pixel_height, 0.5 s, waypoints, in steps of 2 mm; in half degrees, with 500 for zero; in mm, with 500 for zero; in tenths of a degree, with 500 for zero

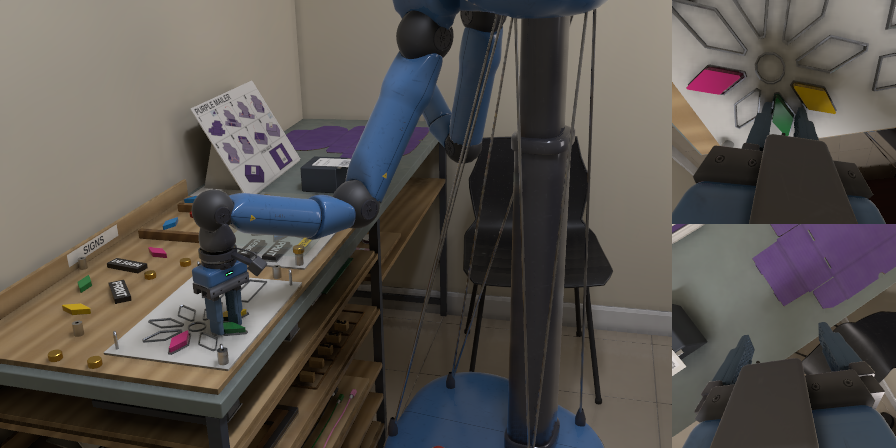R 137 562 2392, -25 87 43, 67 -17 72, 94. L -243 680 1324, 0 100 0, 65 0 76, 34. Base. Camera 1533, -2 35 94, 100 5 0

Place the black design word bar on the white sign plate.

R389120485 L224316432499500501501 B500500500
